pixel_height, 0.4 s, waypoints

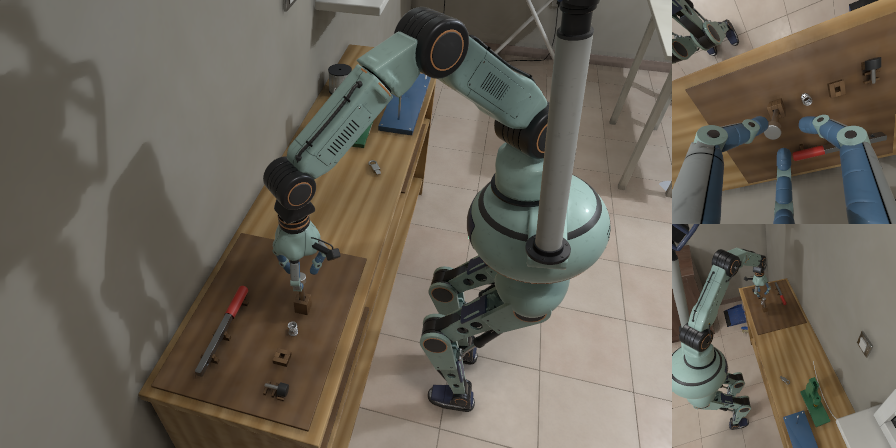R -92 854 727, 1 100 1, -90 1 -43, 41, tips 0 -29 146, 24 14 146, -24 14 146. Base. Camera 1018, -1 70 72, 100 2 0

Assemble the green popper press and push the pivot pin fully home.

R290316068499509501501t500500500i500500500m500500500 B500500500
